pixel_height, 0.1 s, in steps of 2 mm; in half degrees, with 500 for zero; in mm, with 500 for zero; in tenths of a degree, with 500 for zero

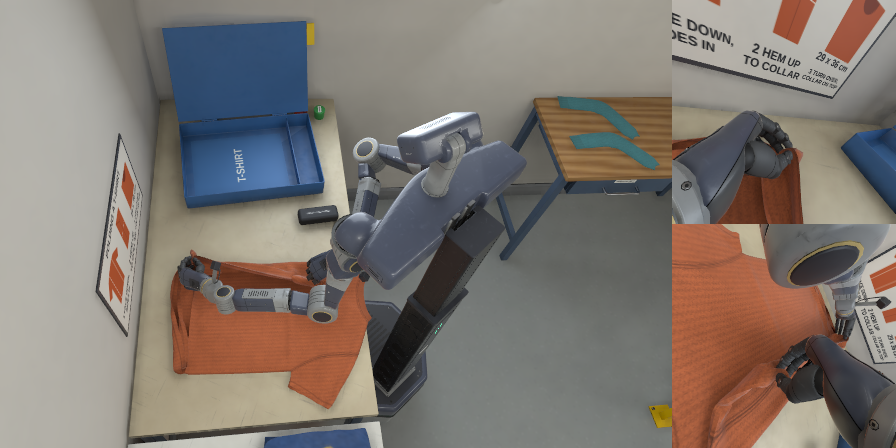R 105 1575 788, -2 97 26, -86 12 -50, 0, tips 17 46 121, 22 62 125, 4 60 125, -12 57 122, -27 59 109. L -324 1594 837, -10 49 86, 100 3 10, 0, tips 16 -44 122, 22 -59 125, 4 -60 125, -12 -55 122, -28 -57 109. Base. Camera 2462, 8 84 53, 100 -10 0

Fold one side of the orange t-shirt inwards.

R320283434505499500500t501518491i499484494m501494498r500501500l500500500 L193262431507500501499t502478489i498514494m500508497r500499500l500500500 B500500500
